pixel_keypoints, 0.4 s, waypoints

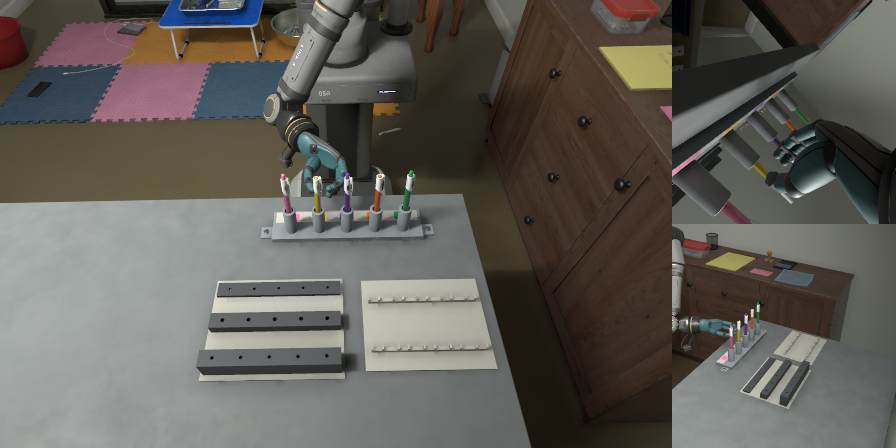R -26 -61 708, -14 78 -61, 99 10 -10, 18, tips 13 24 104, 20 54 105, 5 55 105. Base. Camera 602, -2 -62 -79

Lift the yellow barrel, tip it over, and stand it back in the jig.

R492391479469462477494465476t500499500i500501500m500501500
